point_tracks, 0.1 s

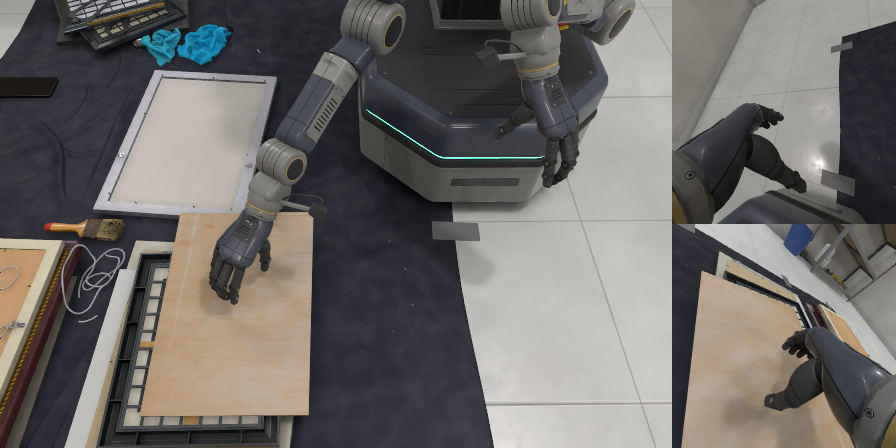R -164 107 1055, -9 70 70, -55 55 -62, 79, tips 15 -1 124, 21 93 125, 4 93 125, -13 94 121, -28 95 107. L 312 -112 934, -12 58 81, -58 -70 42, 96, tips 15 12 123, 21 -106 124, 4 -106 125, -13 -107 122, -28 -104 102. Camera 984, -1 -60 -80
0: (245.9, 236.0, 0.970)
1: (264.0, 264.3, 1.085)
2: (229.6, 297.1, 1.024)
3: (0.015, -0.001, 0.124)
4: (0.021, 0.093, 0.125)
5: (0.004, 0.093, 0.125)
6: (-0.013, 0.094, 0.121)
7: (-0.028, 0.095, 0.107)
10: (555.3, 100.4, 0.838)
11: (499.4, 133.0, 0.959)
12: (549.8, 178.6, 0.910)
13: (0.015, 0.012, 0.123)
14: (0.021, -0.106, 0.124)
15: (0.004, -0.106, 0.125)
16: (-0.013, -0.107, 0.122)
17: (-0.028, -0.104, 0.102)

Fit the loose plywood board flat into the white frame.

0: (235.4, 246.7, 0.958)
1: (255.8, 272.7, 1.075)
2: (220.9, 307.0, 1.015)
3: (0.015, 0.000, 0.124)
6: (-0.013, 0.094, 0.122)
7: (-0.028, 0.094, 0.107)
10: (555.2, 100.7, 0.838)
11: (499.4, 133.1, 0.959)
12: (549.7, 178.8, 0.910)
